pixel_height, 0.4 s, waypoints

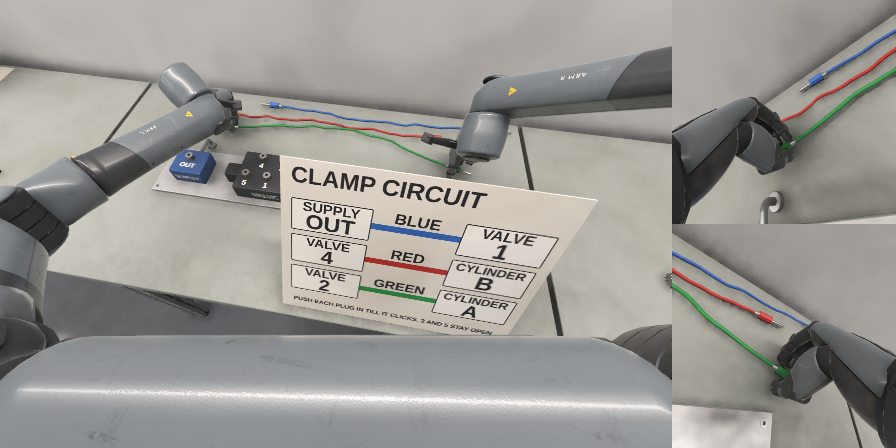R 297 543 457, 4 100 1, 48 -3 88, 29, tips 17 24 123, 26 69 125, 6 69 124, -13 40 67. L -287 535 593, -4 100 3, 3 4 -100, 9, tips 17 -36 122, 25 -62 124, 6 -61 124, -14 -43 57. Base. Head 0 62. Camera 560, 0 88 47, 100 0 0

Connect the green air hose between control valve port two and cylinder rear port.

R452165015500500500481t501515497i499491498m500493498r500500497 L230124024500500500491t503478491i499513495m500512494r500500500 B500500500
